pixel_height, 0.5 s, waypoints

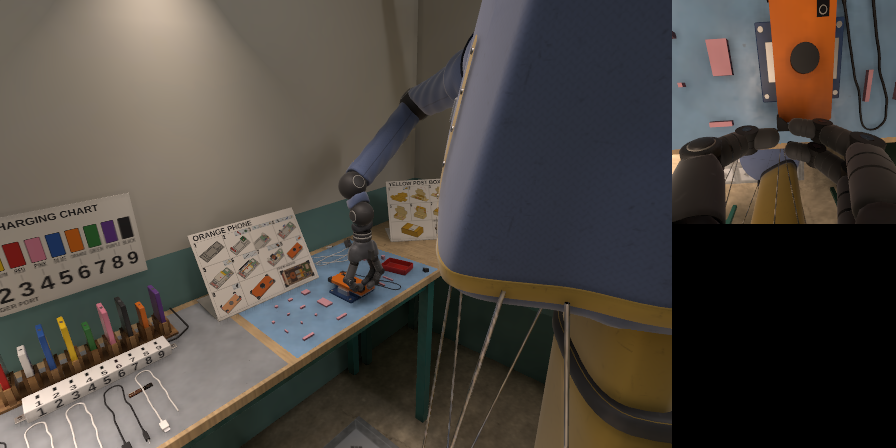R 64 613 1082, 0 100 1, 80 -1 60, 8, tips 0 -17 159, 15 14 161, -15 12 159. Base. Camera 676, -2 33 94, 100 5 0

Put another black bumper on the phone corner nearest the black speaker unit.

R363287060500500500492t500502499i500496499m500500500 B500500500
